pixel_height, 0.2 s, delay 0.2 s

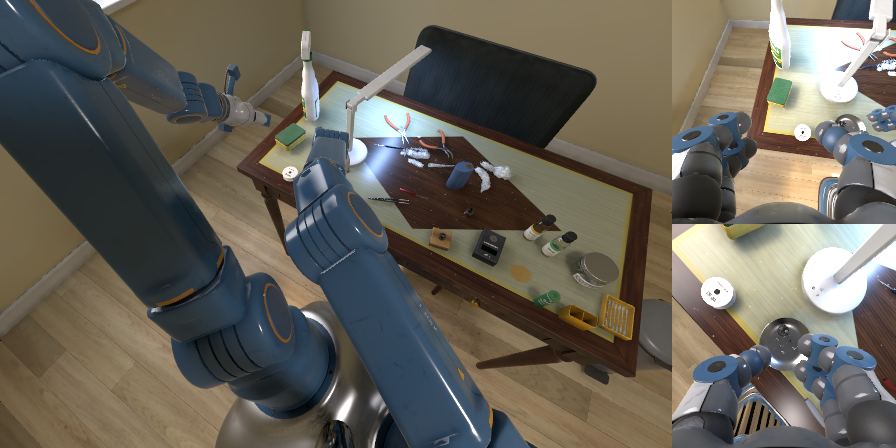R -22 641 543, -5 88 47, 96 -8 25, 23, tips 0 -24 116, 15 22 118, -15 22 117. L -213 490 587, 27 70 66, 93 0 -37, 58, tips 0 41 116, 15 -39 117, -15 -39 117. Camera 753, 0 87 49, 100 0 0

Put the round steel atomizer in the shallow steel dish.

R328162155499500500501t500501500i500500500m500500500 L248114263500500500501t500500500i500499499m500499499
